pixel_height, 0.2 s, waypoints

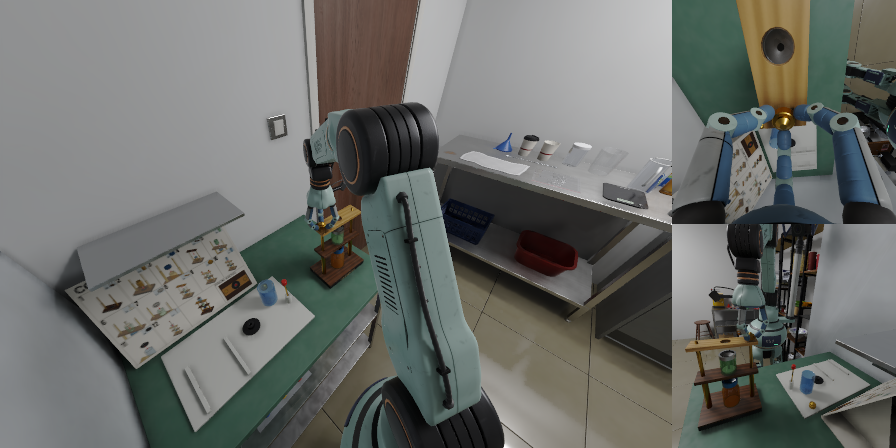R -49 490 588, -1 100 1, 15 1 -99, 27, tips 0 -21 147, 19 11 146, -19 11 146. Base. Camera 781, 0 64 77, 100 0 0

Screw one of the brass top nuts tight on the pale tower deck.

R321223291500500500493t500500500i496498501m505497501
